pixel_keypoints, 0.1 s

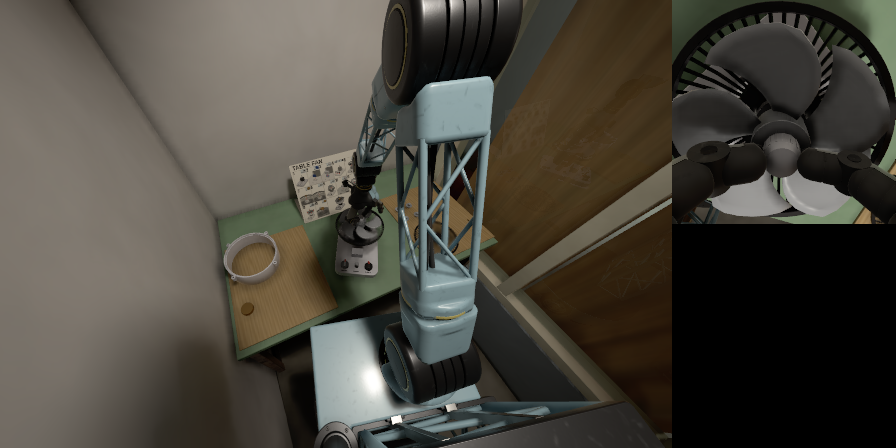R 104 -26 943, 2 61 79, 73 -55 40, 20, tips 0 -24 158, 30 95 176, 0 19 160, -30 94 176. Base. Camera 1700, 0 -62 -78

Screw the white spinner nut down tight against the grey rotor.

R526459503521491508527488495t500512494i500500500m500481490r500501500 B500500500
